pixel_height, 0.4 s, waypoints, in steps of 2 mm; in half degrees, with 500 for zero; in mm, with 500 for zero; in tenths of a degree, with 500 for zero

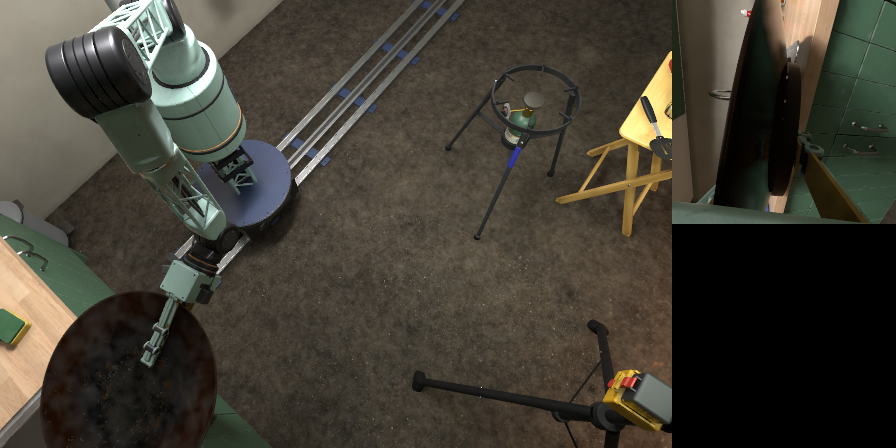R -557 1020 113, -46 24 -85, 11 97 21, 18. Base. Camera 1981, -9 91 40, 100 10 0

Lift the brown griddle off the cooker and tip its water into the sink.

R152354484499500500482 B500500500
